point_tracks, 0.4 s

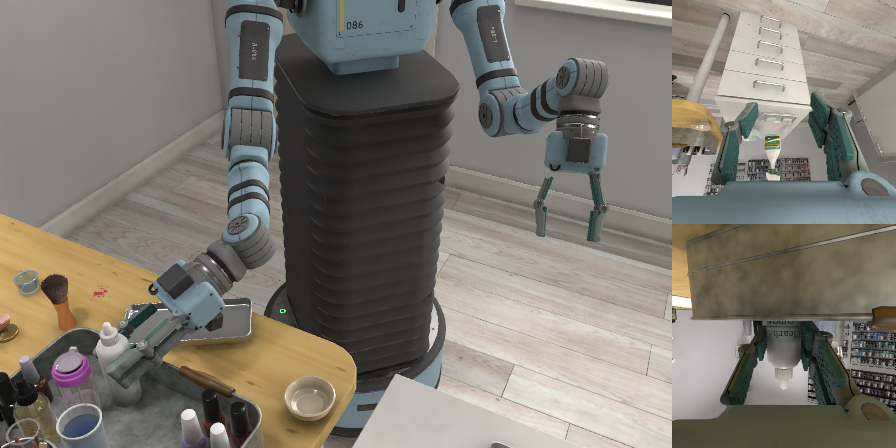R -282 173 827, -70 65 -31, 67 43 -61, 37. L 359 7 995, -9 100 2, 97 9 -21, 66. Camera 721, 0 -81 -58
0: (187.7, 294.1, 0.865)
1: (106.0, 345.3, 0.845)
2: (126.7, 370.1, 0.810)
10: (574.2, 150.5, 0.993)
11: (595.7, 230.4, 0.986)
12: (537.9, 225.1, 1.004)

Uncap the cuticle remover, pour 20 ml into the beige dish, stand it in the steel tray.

0: (187.7, 270.0, 0.844)
1: (106.2, 324.4, 0.820)
2: (123.0, 343.8, 0.792)
10: (564.3, 158.5, 0.985)
11: (576.4, 240.6, 0.967)
12: (518.8, 228.7, 0.994)
